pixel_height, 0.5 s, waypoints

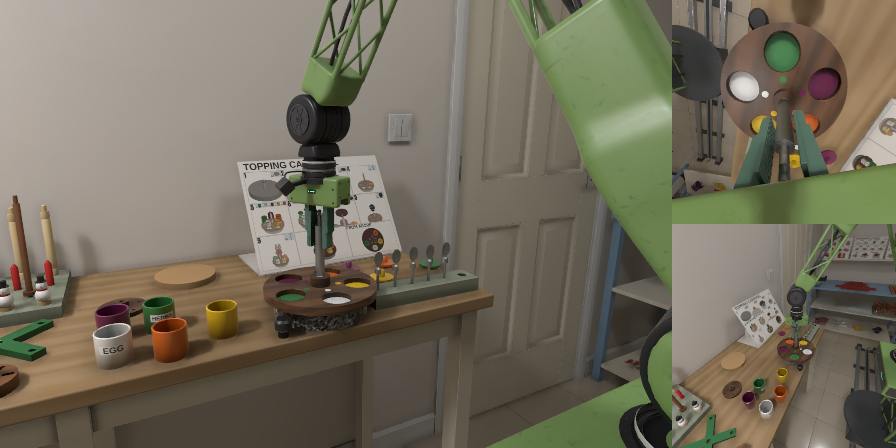R -32 245 836, 0 100 0, -84 0 55, 25. Base. Camera 376, 0 23 97, 100 0 0

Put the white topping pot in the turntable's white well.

R319215193500500500500 B500500500
